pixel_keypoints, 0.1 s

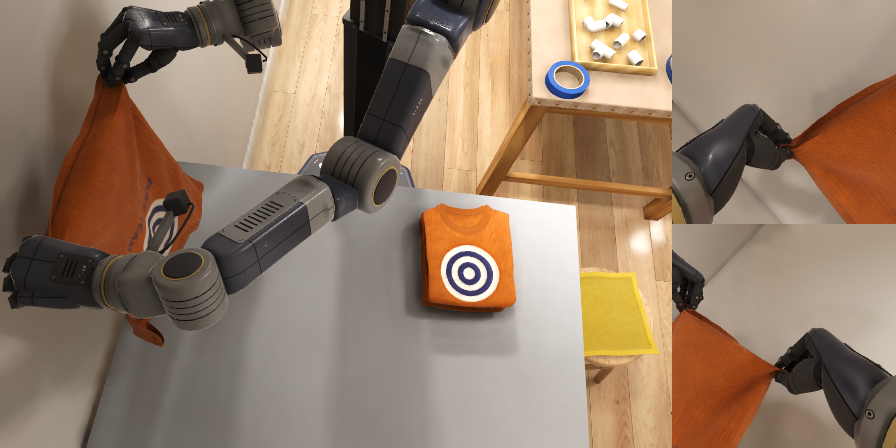R -328 -217 735, -76 59 27, -42 -12 -90, 0, tips 13 37 125, 21 51 126, 2 52 126, -12 48 122, -28 49 109. L -371 57 621, -65 20 73, 74 35 57, 0, tips 13 -38 124, 21 -49 125, 5 -49 125, -13 -47 121, -28 -49 109. Base. Camera 1890, -1 -39 -92

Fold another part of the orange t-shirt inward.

R333196500286286503273276497t508547472i496473486m503485491r500499500l500500500 L229544500214569500196562500t508456473i496526486m500512493r500500500l500500500 B500500500
